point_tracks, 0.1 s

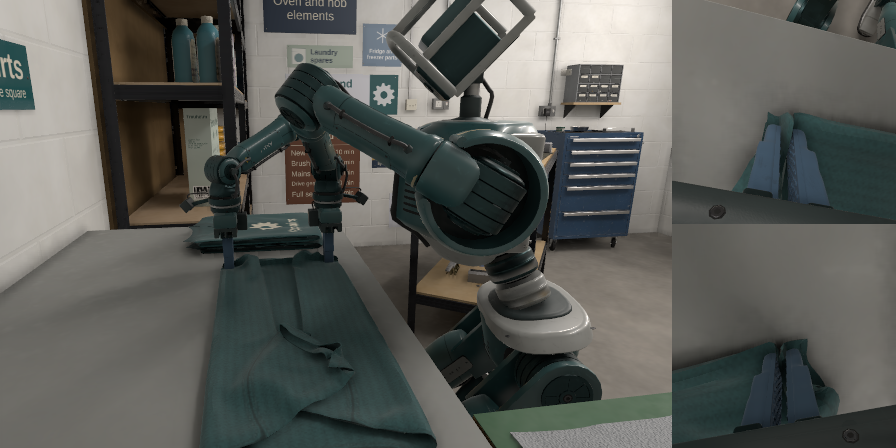R -241 86 1033, 1 97 26, -17 -25 95, 7. L -18 75 1075, 1 97 26, 16 25 -95, 8. Base. Camera 1153, 0 -97 -24
0: (224.7, 209.5, 1.003)
1: (228.1, 263.2, 1.021)
2: (228.6, 259.3, 1.046)
10: (326.9, 205.1, 1.044)
11: (328.3, 257.0, 1.061)
12: (326.5, 253.1, 1.088)
base: (0.000, 0.000, 0.000)

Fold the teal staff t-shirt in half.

0: (225.1, 211.2, 1.004)
1: (228.3, 264.7, 1.023)
2: (228.8, 261.2, 1.046)
10: (327.0, 206.3, 1.045)
11: (328.2, 258.0, 1.063)
12: (326.6, 254.5, 1.088)
